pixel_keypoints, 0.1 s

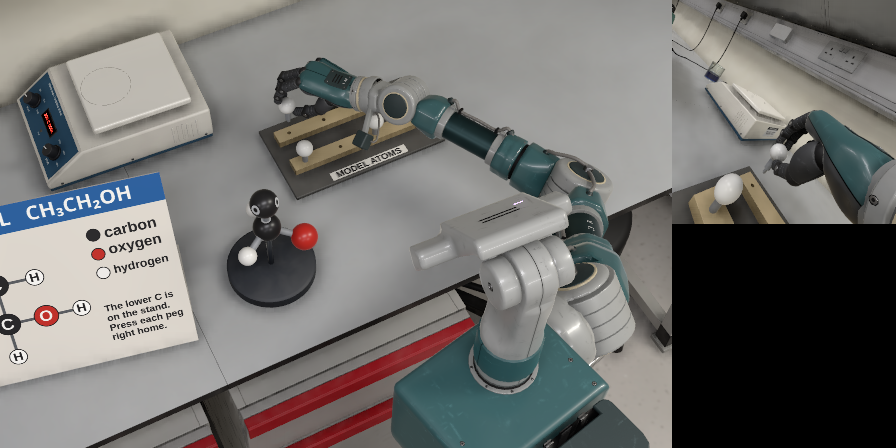R -80 -212 1858, -57 24 78, -71 -62 -33, 22, tips 15 29 124, 24 67 125, 6 65 125, -10 40 59, -21 40 53. Camera 1528, -1 -56 -83

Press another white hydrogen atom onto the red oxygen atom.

R493279496460323495448307498t500508498i499496499m500497499r500501499l500500499
